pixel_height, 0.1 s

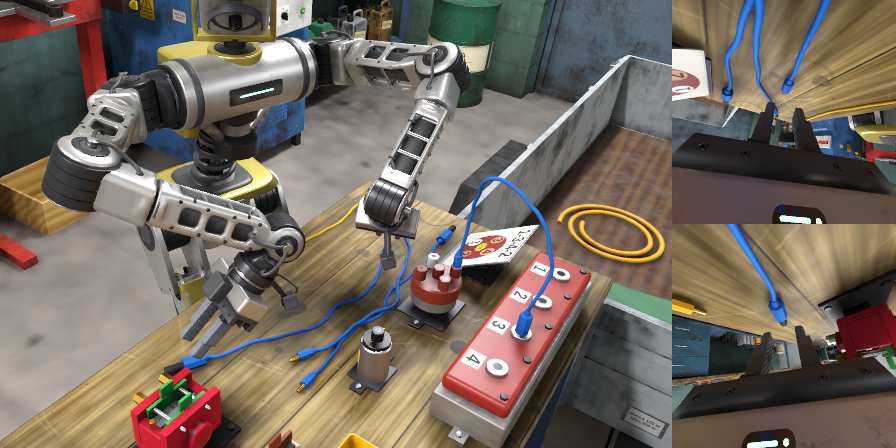R -166 712 712, -59 73 -34, 50 0 -87, 31. L 151 711 1034, 15 73 66, -97 -1 23, 26. Base. Camera 767, 4 56 83, 100 -7 0

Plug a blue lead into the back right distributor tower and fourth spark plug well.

R194342051500500500500 L388232051500500500500
